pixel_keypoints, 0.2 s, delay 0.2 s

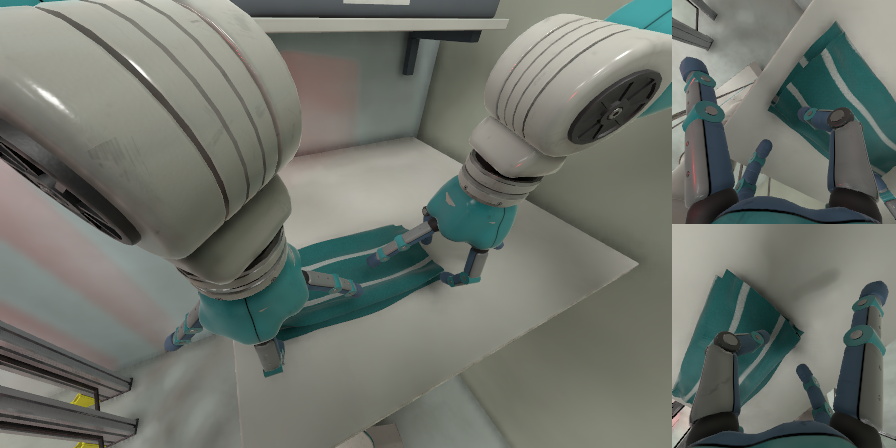R 142 45 315, -5 64 77, 19 76 -62, 46, tips 0 -30 123, 92 0 112, 0 30 123, -96 0 108. L -69 102 244, -6 63 77, -29 -75 59, 45, tips 0 29 123, 92 0 112, 0 -29 123, -96 0 108. Base. Head -6 42. Camera 296, 0 -74 -67

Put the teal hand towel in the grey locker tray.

R637474555585529540607593536t500500500i504500496m500500500r500500500 L415574614434604569445692571t500501500i504500496m500499500r500500500 B500500500
